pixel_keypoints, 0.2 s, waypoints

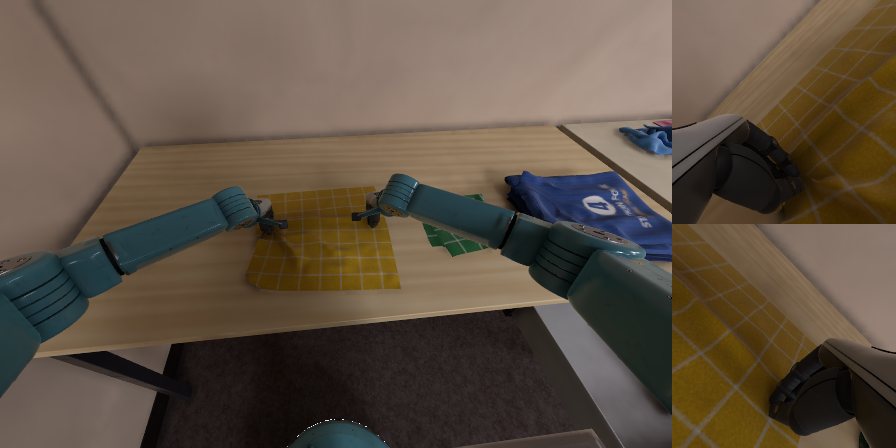R 102 -2 716, 0 67 74, -9 -74 67, 0, tips 14 44 123, 20 54 124, 4 53 124. L -186 17 699, 0 64 77, 8 76 -64, 0, tips 17 -43 122, 22 -57 125, 4 -53 123. Base. Head -6 49. Camera 1330, 0 -66 -75

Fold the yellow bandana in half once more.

R540450503536503502535495502t501500502i501498501m500497501 L422461502431512502432503502t500480491i498516493m501505498 B500500500
